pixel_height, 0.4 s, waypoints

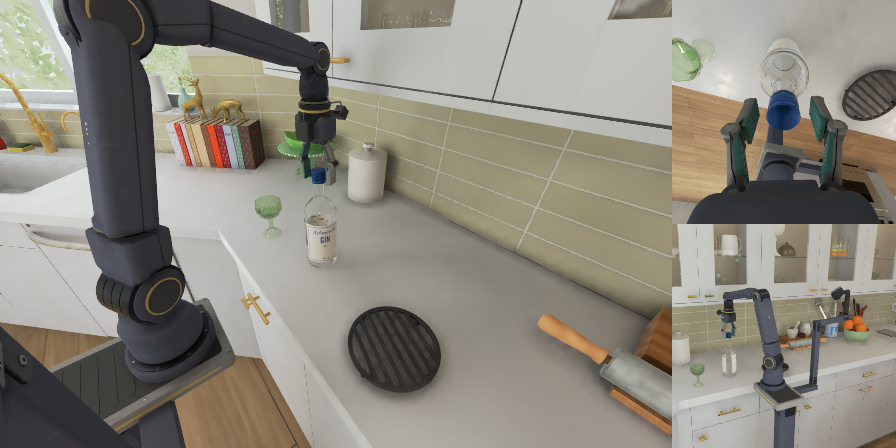R -40 253 577, 1 100 1, 84 0 -55, 58. Camera 512, 0 56 83, 100 0 0

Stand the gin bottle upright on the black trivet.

R317174258508470495500
